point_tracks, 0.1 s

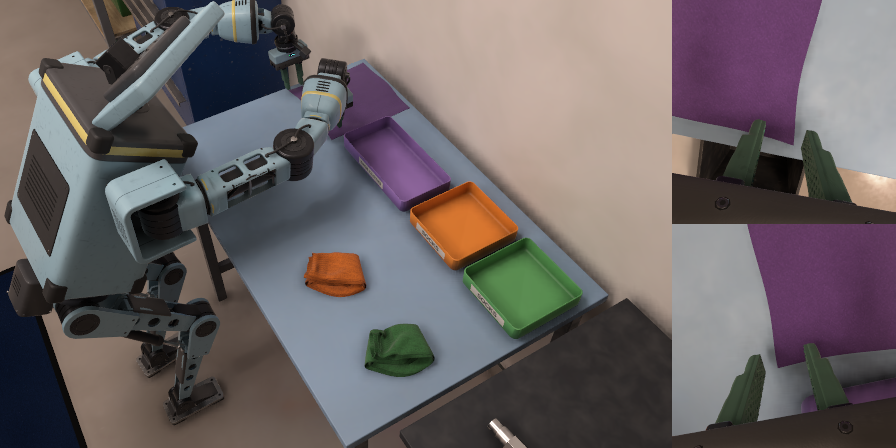R -13 -284 1970, -1 55 84, 87 -41 28, 37. L -130 -437 2109, 11 72 68, -86 41 -29, 35. Base. Camera 2167, -3 -65 -76
0: (331.0, 95.4, 1.870)
1: (321.9, 128.4, 1.962)
2: (339.2, 121.1, 1.978)
10: (286.6, 46.7, 2.027)
11: (285.1, 84.7, 2.101)
12: (300.7, 78.5, 2.117)
base: (0.000, 0.000, 0.000)

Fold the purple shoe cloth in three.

0: (331.1, 101.5, 1.886)
1: (322.3, 133.9, 1.978)
2: (339.3, 126.6, 1.994)
10: (287.1, 52.4, 2.042)
11: (285.6, 89.9, 2.116)
12: (301.2, 83.7, 2.132)
